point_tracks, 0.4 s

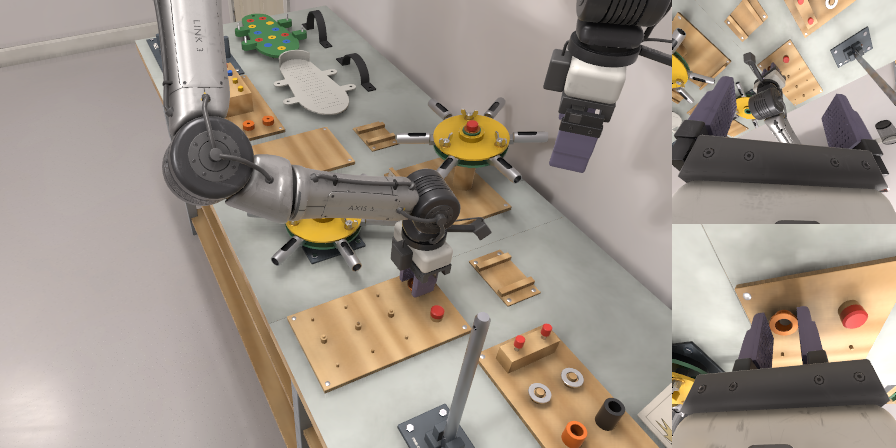R 136 94 962, -1 74 68, 44 61 -66, 29. L 280 -105 675, -1 73 68, -37 63 -68, 94. Base. Camera 756, 0 -73 -68
0: (423.8, 226.5, 0.880)
1: (408.3, 269.2, 0.978)
2: (423.7, 288.8, 0.945)
10: (605.8, 36.3, 0.593)
11: (568.1, 160.4, 0.636)
12: (576.5, 109.7, 0.714)
base: (0.000, 0.000, 0.000)

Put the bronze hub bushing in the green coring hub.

0: (398.4, 182.8, 0.868)
1: (389.7, 235.9, 0.956)
2: (395.7, 243.5, 0.942)
10: (605.7, 36.0, 0.593)
11: (568.0, 160.1, 0.636)
12: (576.4, 109.5, 0.714)
